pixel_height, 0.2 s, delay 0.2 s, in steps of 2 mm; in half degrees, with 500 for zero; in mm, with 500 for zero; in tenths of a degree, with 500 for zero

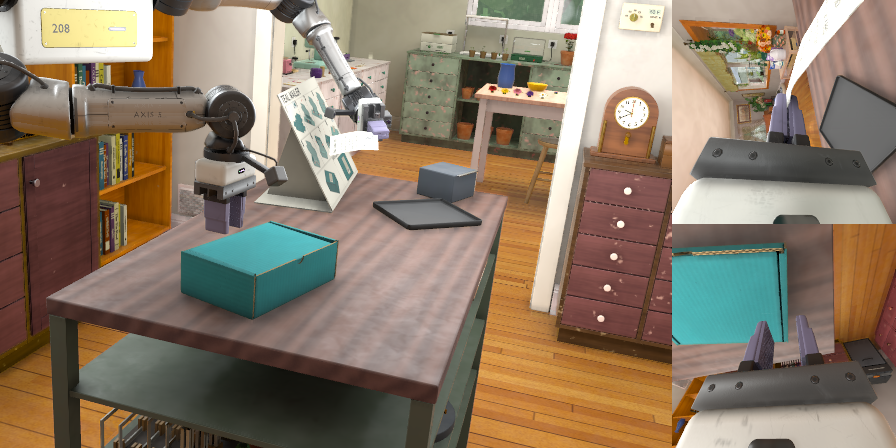R -146 364 1102, 0 100 0, -42 0 -91, 30. L 130 319 1715, 27 23 -94, 4 97 25, 0. Base. Camera 1371, 3 31 95, 100 -8 0

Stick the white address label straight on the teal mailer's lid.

R228212504501504501500 L362140528490520487499
